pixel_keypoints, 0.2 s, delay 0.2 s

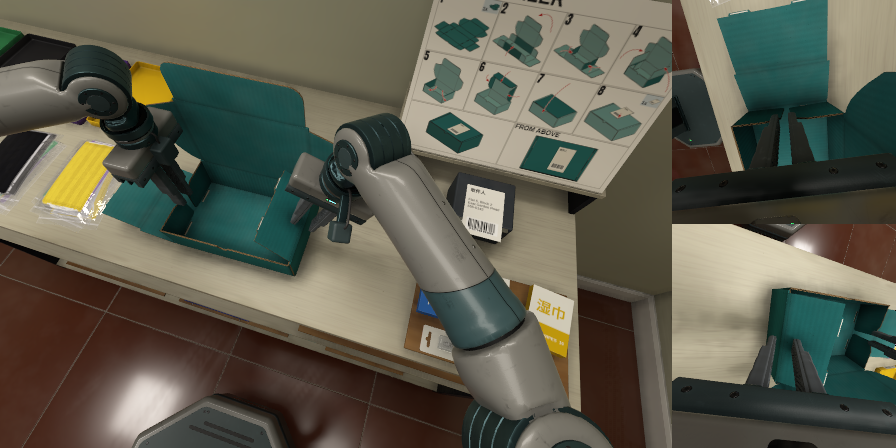R -57 -7 588, -38 31 87, -88 -40 -24, 26. L -313 -60 638, -1 48 88, 27 -84 46, 15. Base. Camera 629, 0 -44 -90

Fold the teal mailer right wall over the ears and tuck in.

R486465551478508543451491540 L321402522353447520343472516 B500500500
